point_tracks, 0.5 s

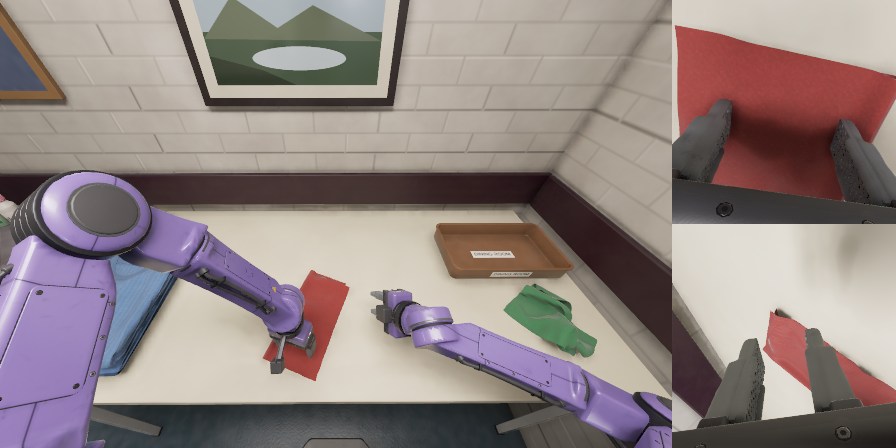R 109 208 636, -32 9 94, 1 100 -9, 34. L -107 325 641, 0 73 69, -95 -21 23, 80. Base. Head 0 43. Camera 688, 0 -73 -68
0: (402.8, 314.1, 0.523)
1: (376.0, 291.2, 0.638)
2: (376.5, 312.3, 0.633)
10: (288.7, 325.0, 0.558)
11: (278.0, 338.8, 0.652)
12: (312.1, 350.8, 0.629)
base: (0.000, 0.000, 0.000)
head: (-0.001, 0.750)

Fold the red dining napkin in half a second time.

0: (402.6, 313.9, 0.523)
1: (375.9, 291.1, 0.639)
2: (376.4, 312.2, 0.634)
10: (301.4, 355.1, 0.512)
11: (285.9, 370.6, 0.597)
12: (325.7, 374.6, 0.591)
